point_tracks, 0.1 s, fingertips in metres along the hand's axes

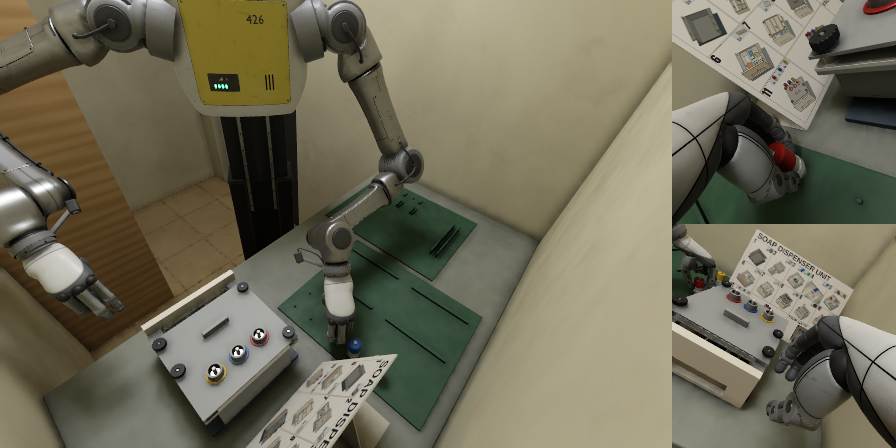R -459 159 626, 16 73 66, 75 34 -57, 33, tips 15 26 134, 25 76 135, 6 75 135, -11 43 71. L -7 261 765, -4 79 62, -20 -61 77, 19, tips 16 -32 133, 26 -66 135, 7 -68 136, -11 -44 69. Base. Camera 752, 6 -74 -67
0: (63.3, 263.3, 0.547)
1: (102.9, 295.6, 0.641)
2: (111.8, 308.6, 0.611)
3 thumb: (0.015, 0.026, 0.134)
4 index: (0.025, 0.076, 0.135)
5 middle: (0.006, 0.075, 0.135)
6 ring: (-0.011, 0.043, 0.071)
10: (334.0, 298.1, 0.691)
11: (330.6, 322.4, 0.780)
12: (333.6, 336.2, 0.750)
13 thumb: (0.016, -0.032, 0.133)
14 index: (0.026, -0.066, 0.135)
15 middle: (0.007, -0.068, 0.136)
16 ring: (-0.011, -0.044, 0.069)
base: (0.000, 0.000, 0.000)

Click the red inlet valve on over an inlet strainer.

0: (63.4, 263.3, 0.547)
1: (103.0, 295.7, 0.641)
2: (111.9, 308.6, 0.611)
3 thumb: (0.014, 0.026, 0.134)
6 ring: (-0.011, 0.044, 0.071)
10: (334.0, 292.0, 0.674)
11: (331.0, 320.2, 0.757)
12: (332.9, 328.5, 0.740)
13 thumb: (0.017, -0.048, 0.129)
14 index: (0.024, -0.057, 0.132)
15 middle: (0.006, -0.057, 0.131)
16 ring: (-0.011, -0.044, 0.066)
